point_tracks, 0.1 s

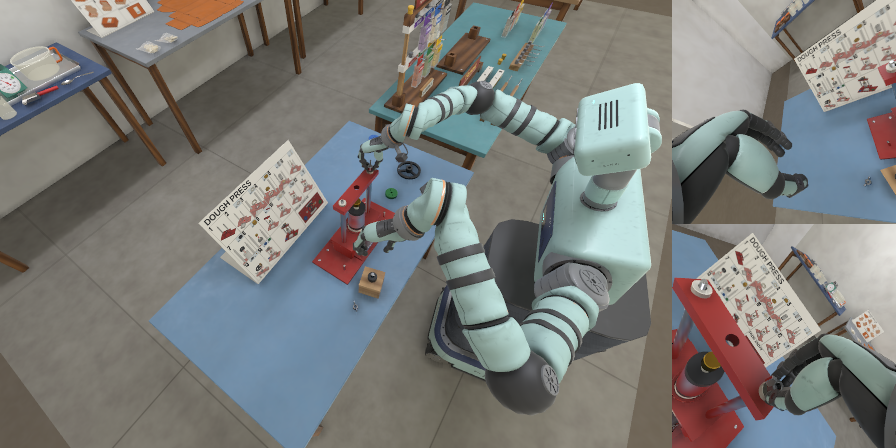R 103 -174 951, 4 55 83, -94 -27 23, 11, tips 11 26 105, 18 49 105, 3 50 105. L 86 53 682, 4 55 83, 100 -1 -5, 33, tips 12 -17 104, 17 -62 105, 4 -62 105. Base. Camera 1019, -5 -55 -83
0: (371.0, 134.0, 0.851)
1: (373.9, 166.4, 0.947)
2: (364.1, 164.1, 0.954)
3: (0.011, 0.026, 0.105)
4: (0.018, 0.049, 0.105)
5: (0.003, 0.050, 0.105)
10: (378.9, 216.1, 0.582)
11: (387.1, 247.6, 0.681)
12: (362.5, 247.7, 0.683)
13: (0.012, -0.017, 0.104)
14: (0.017, -0.062, 0.105)
15: (0.004, -0.062, 0.105)
base: (0.000, 0.000, 0.000)

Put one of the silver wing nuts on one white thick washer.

0: (371.1, 131.6, 0.844)
1: (374.5, 164.7, 0.940)
2: (363.6, 162.1, 0.948)
3: (0.011, 0.024, 0.105)
4: (0.018, 0.052, 0.105)
5: (0.003, 0.052, 0.105)
10: (373.6, 229.9, 0.624)
11: (382.1, 257.6, 0.723)
12: (358.8, 257.6, 0.725)
13: (0.012, -0.016, 0.104)
14: (0.017, -0.063, 0.105)
15: (0.004, -0.063, 0.105)
